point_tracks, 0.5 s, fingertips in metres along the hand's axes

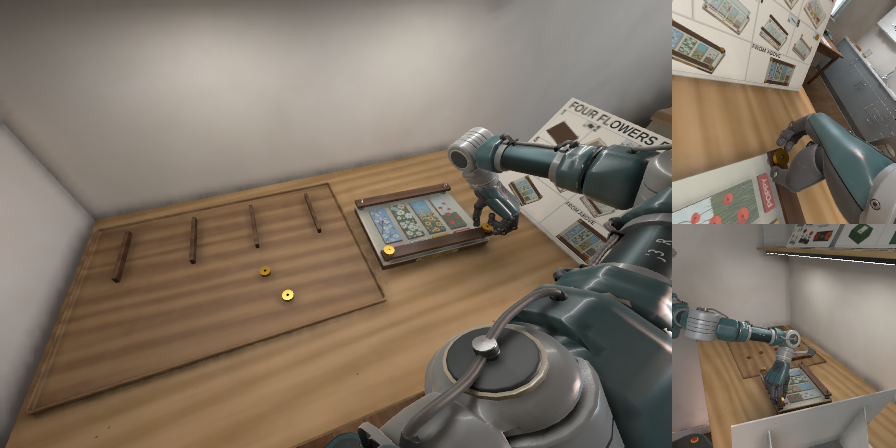R 386 4 676, 1 69 72, 88 33 -33, 31, tips 15 24 124, 24 70 126, 7 70 125, -10 40 66, -21 39 60. Base. Head -38 46. Camera 558, 0 -69 -72
0: (508.4, 187.2, 0.590)
1: (475.9, 221.1, 0.685)
2: (497.4, 227.8, 0.668)
3 thumb: (0.015, 0.024, 0.124)
4 index: (0.024, 0.070, 0.126)
5 middle: (0.007, 0.070, 0.125)
6 ring: (-0.010, 0.040, 0.066)
7 little: (-0.021, 0.039, 0.060)
base: (0.000, 0.000, 0.000)
head: (-0.662, 0.804)

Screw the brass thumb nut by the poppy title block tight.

0: (510.4, 187.4, 0.587)
1: (482.4, 229.5, 0.662)
2: (492.7, 220.2, 0.685)
5 middle: (0.007, 0.069, 0.125)
